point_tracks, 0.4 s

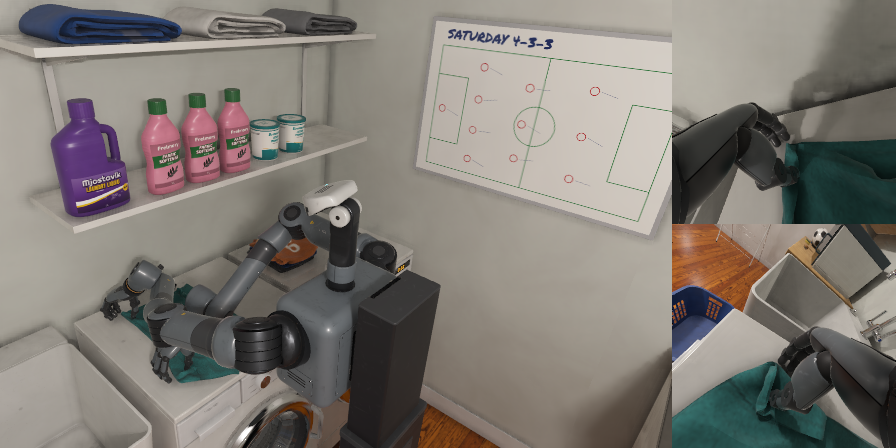R -453 421 1326, -5 89 46, -73 28 -62, 41, tips 16 18 124, 26 75 125, 6 75 125, -15 75 121. L -699 294 1541, -9 86 50, 98 16 -11, 41, tips 16 -18 123, 26 -76 125, 6 -76 125, -15 -76 121. Base. Camera 1013, 6 -89 -45
0: (171.3, 338.1, 1.271)
1: (186.0, 365.8, 1.345)
2: (165.8, 375.9, 1.307)
3: (0.016, 0.018, 0.124)
4: (0.026, 0.075, 0.125)
5: (0.006, 0.075, 0.125)
6: (-0.015, 0.075, 0.121)
10: (118.7, 283.0, 1.481)
11: (132.6, 313.5, 1.537)
12: (115.4, 310.1, 1.544)
13: (0.016, -0.018, 0.123)
14: (0.026, -0.076, 0.125)
15: (0.006, -0.076, 0.125)
16: (-0.015, -0.076, 0.121)
base: (0.000, 0.000, 0.000)

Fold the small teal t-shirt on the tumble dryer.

0: (171.5, 338.9, 1.273)
1: (185.8, 366.8, 1.346)
2: (166.2, 376.5, 1.309)
3: (0.017, 0.020, 0.124)
10: (118.1, 283.2, 1.482)
11: (132.1, 313.8, 1.539)
12: (114.7, 310.4, 1.545)
13: (0.017, -0.017, 0.123)
